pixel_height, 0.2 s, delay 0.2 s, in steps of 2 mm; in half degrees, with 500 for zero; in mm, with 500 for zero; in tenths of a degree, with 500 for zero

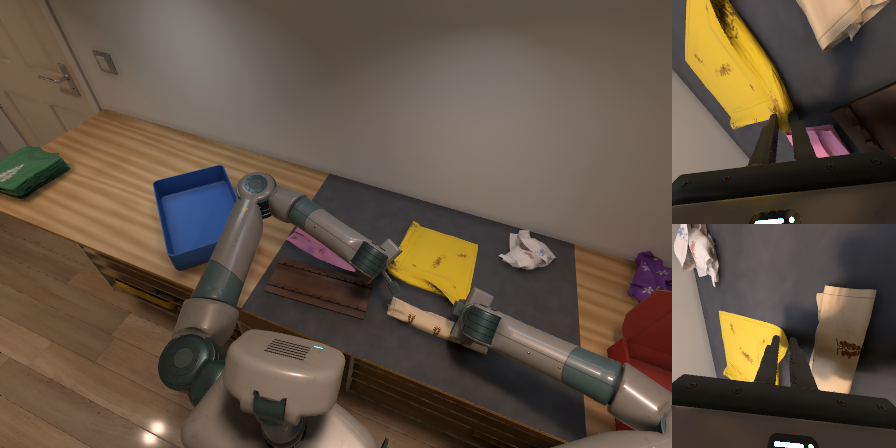R 382 889 502, 20 78 60, -41 62 -67, 16. L 187 893 650, 32 79 53, -68 58 -45, 20. Base. Camera 1820, 3 74 67, 100 -3 0

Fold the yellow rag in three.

R462307472497501500500 L383262470498499500500 B500500500
